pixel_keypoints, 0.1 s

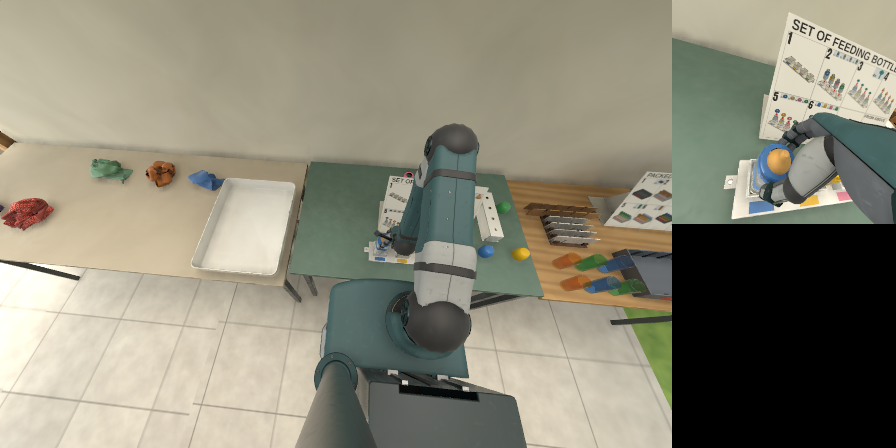R 216 72 983, -32 41 85, 58 -63 52, 58, tips 15 10 125, 24 83 126, 7 83 126. Base. Camera 1037, 0 -47 -88

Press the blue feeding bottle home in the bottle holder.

R555498506547535492548510506t500499500i500500500m500500500 B500500500
